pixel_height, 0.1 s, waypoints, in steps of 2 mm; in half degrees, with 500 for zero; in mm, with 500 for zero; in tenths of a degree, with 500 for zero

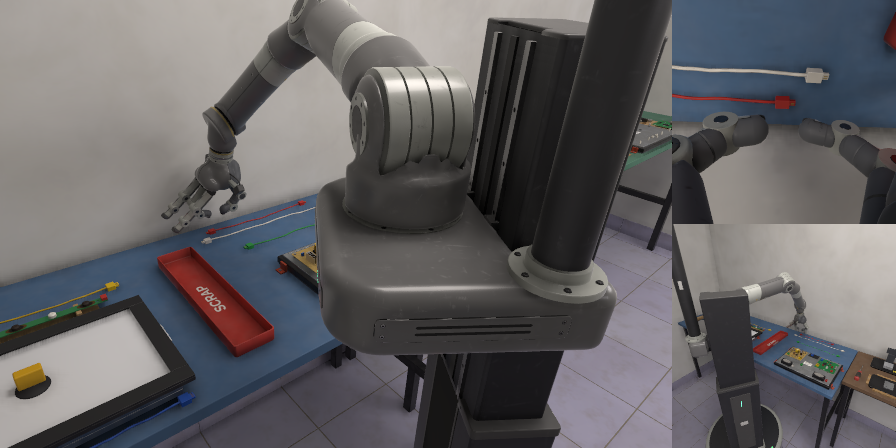R -314 575 1142, -20 97 15, -75 -6 -66, 25, tips 0 -25 158, 30 123 158, 0 23 160, -30 123 158. Base. Camera 1447, 1 46 89, 100 -3 0

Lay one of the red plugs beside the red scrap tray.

R214218428501500501501t500500500i500502498m500500500r500502498 B500500500
